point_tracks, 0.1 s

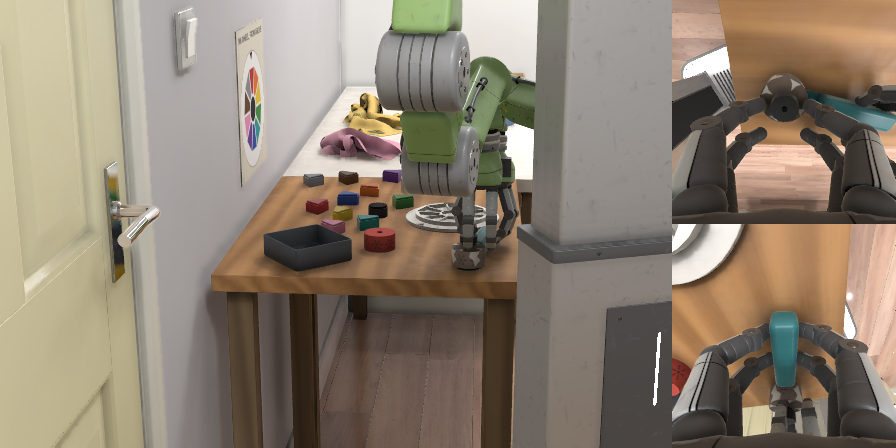R 260 21 1971, -5 100 8, 94 8 -33, 20, tips 18 -17 146, 18 19 146, -18 19 145, -18 -18 145. L 238 21 1854, 2 96 27, 13 -27 95, 39, tips 18 27 147, 18 -27 147, -18 -27 146, -18 27 147. Base. Camera 591, -2 -96 -28
0: (487.3, 166.6, 1.961)
1: (471.7, 233.9, 1.978)
2: (494.3, 235.7, 1.964)
3: (0.018, -0.017, 0.146)
4: (0.018, 0.019, 0.146)
5: (-0.018, 0.019, 0.145)
6: (-0.018, -0.018, 0.145)
10: (480.0, 165.1, 1.821)
11: (478.9, 230.8, 1.882)
12: (478.5, 240.9, 1.826)
13: (0.018, 0.027, 0.147)
14: (0.018, -0.027, 0.147)
15: (-0.018, -0.027, 0.146)
16: (-0.018, 0.027, 0.147)
base: (0.000, 0.000, 0.000)

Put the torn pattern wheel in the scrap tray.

0: (487.3, 166.2, 1.961)
1: (475.8, 233.8, 1.975)
2: (490.1, 234.9, 1.966)
3: (0.018, 0.015, 0.127)
4: (0.018, -0.027, 0.118)
5: (-0.018, -0.028, 0.112)
6: (-0.018, 0.027, 0.113)
10: (479.5, 165.7, 1.815)
11: (484.7, 232.8, 1.869)
12: (471.5, 240.7, 1.826)
13: (0.018, 0.022, 0.147)
14: (0.018, -0.022, 0.147)
15: (-0.018, -0.022, 0.146)
16: (-0.018, 0.021, 0.147)
